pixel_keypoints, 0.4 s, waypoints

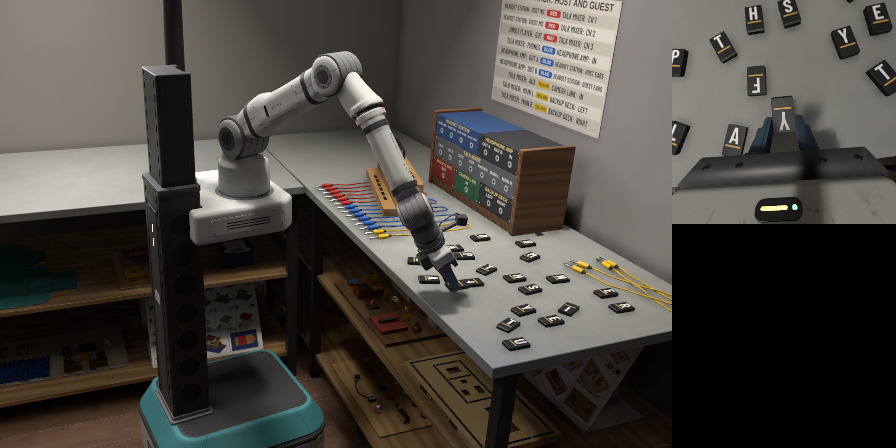R 279 141 1697, 44 76 48, 28 39 -88, 31. Base. Camera 796, 3 -93 -38

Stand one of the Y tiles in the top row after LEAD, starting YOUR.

R589499545611536543611554552
